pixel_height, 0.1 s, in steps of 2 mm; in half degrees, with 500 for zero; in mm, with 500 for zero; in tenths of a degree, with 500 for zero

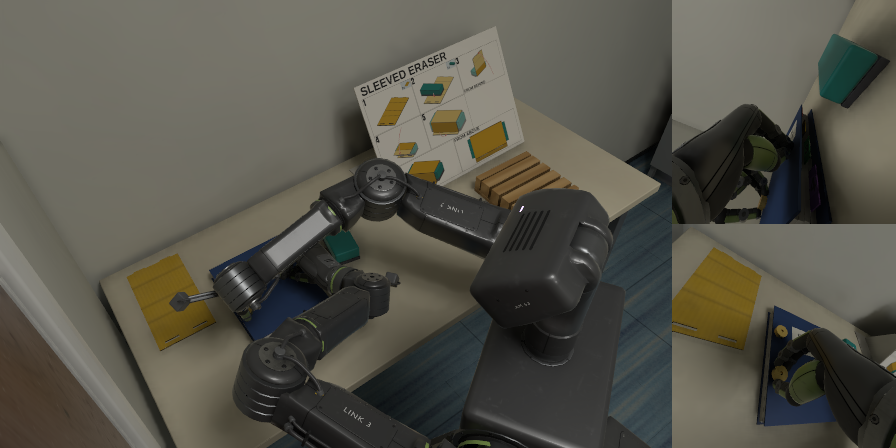R -244 904 654, 0 100 0, -23 0 97, 16, tips 13 30 123, 24 60 125, 7 62 125, -10 43 56, -22 42 51. L -152 908 740, -69 70 19, 31 52 -80, 0, tips 12 -46 122, 21 -51 126, 4 -51 126, -12 -47 122, -28 -85 109. Base. Camera 1748, -5 72 69, 100 7 0

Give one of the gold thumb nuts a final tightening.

R244308422500501500501t500498500i500502500m499502500r500499500l500500500 L294277415498500499501t503499500i500507497m501504498r500500500 B500500500
